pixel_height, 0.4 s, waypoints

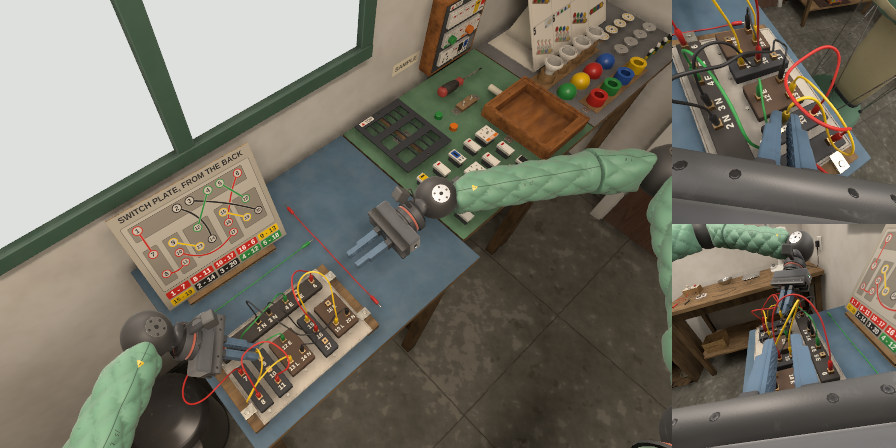R 58 838 427, -79 21 -57, -59 0 81, 17. L -151 931 262, 79 61 4, 5 0 -100, 8. Base. Camera 1028, 2 86 52, 100 -2 0

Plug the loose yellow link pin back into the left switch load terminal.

R356256190 L251351095500499499499 B500500501
